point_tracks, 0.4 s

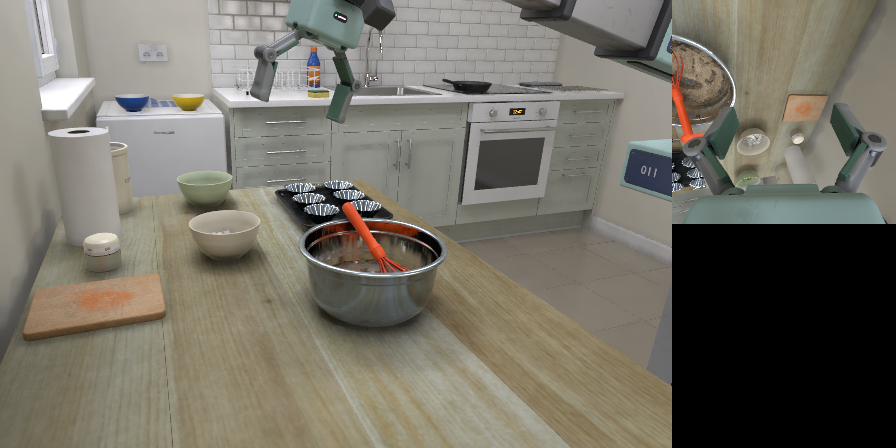R -44 -132 596, -31 92 23, -77 -9 -63, 96. Camera 428, 2 -94 -35
0: (329.0, 5.0, 0.568)
1: (335.8, 121.2, 0.633)
2: (254.6, 97.8, 0.559)

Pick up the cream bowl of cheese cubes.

0: (321.7, 48.2, 0.686)
1: (325.0, 147.7, 0.723)
2: (247.8, 113.8, 0.702)
